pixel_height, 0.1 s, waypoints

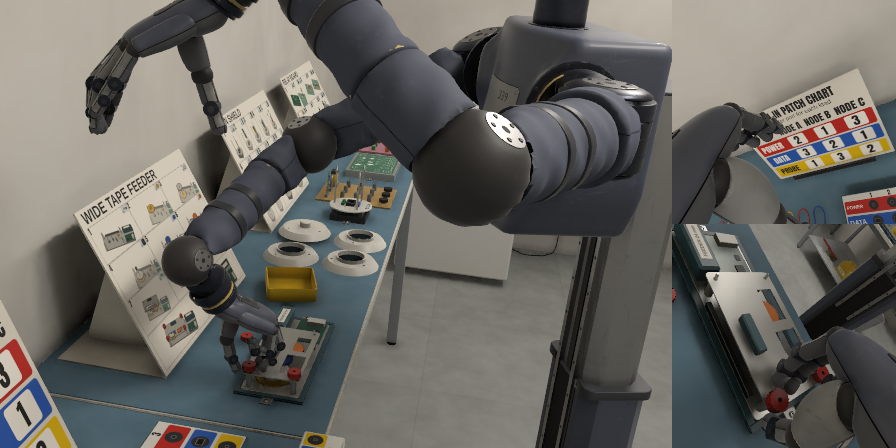R -91 649 1092, 0 100 0, 90 0 43, 25, tips 15 27 124, 24 67 126, 6 67 126, -10 40 66, -22 39 59. L -168 196 801, 0 100 0, 99 0 10, 96, tips 15 12 123, 21 -106 124, 4 -106 125, -13 -107 122, -28 -104 102. Base. Camera 699, 3 35 94, 100 -7 0

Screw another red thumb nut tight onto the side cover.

R248362050500500500495t500504500i500495500m501495500r500500499l501500499 L160120503 B500500500
